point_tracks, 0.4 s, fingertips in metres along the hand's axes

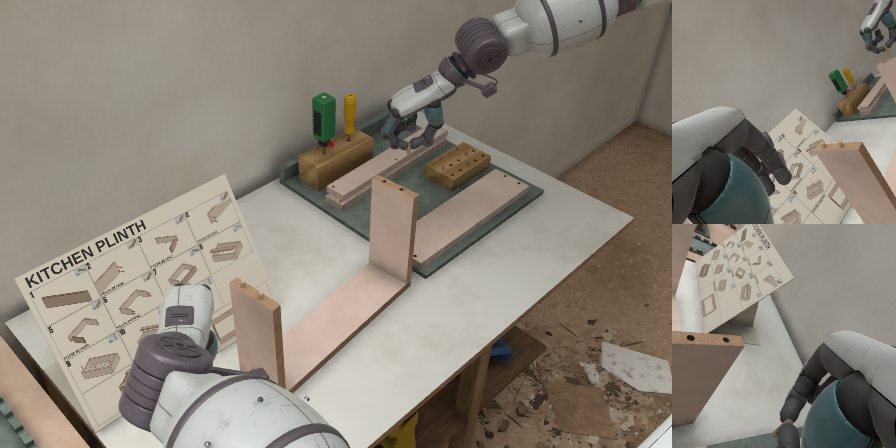R 147 -157 1505, -8 76 65, -99 1 -12, 0, tips 24 45 132, 27 68 135, 9 55 79. L -190 166 1020, -7 46 88, 15 88 -45, 50, tips 21 -23 153, 30 -94 154, 6 -93 155. Base. Camera 1078, 0 -77 -63
0: (414.8, 96.2, 1.427)
1: (411.0, 146.8, 1.506)
2: (401.5, 146.7, 1.503)
3 thumb: (0.024, 0.045, 0.132)
4 index: (0.027, 0.068, 0.135)
5 middle: (0.009, 0.055, 0.079)
10: (189.8, 311.4, 0.914)
11: (200.6, 366.3, 1.004)
12: (197.4, 318.6, 1.036)
13 thumb: (0.021, -0.023, 0.153)
14 index: (0.030, -0.094, 0.154)
15 middle: (0.006, -0.093, 0.155)
base: (0.000, 0.000, 0.000)

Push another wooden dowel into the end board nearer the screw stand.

0: (397.5, 100.8, 1.341)
1: (394.2, 154.1, 1.420)
2: (384.0, 153.9, 1.418)
3 thumb: (0.025, 0.051, 0.130)
4 index: (0.029, 0.064, 0.133)
5 middle: (0.009, 0.056, 0.079)
10: (190.2, 312.1, 0.915)
11: (201.1, 367.1, 1.005)
12: (197.9, 319.2, 1.036)
13 thumb: (0.022, -0.023, 0.153)
